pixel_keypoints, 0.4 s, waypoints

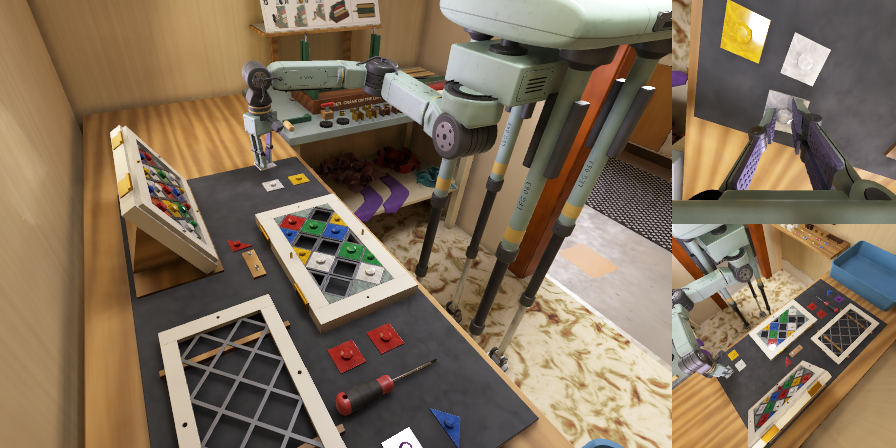R -219 -201 1155, -3 79 61, -65 45 -61, 20. Base. Camera 622, 3 -79 -61

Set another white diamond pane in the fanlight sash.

R454367390457424394454430401 B500500500
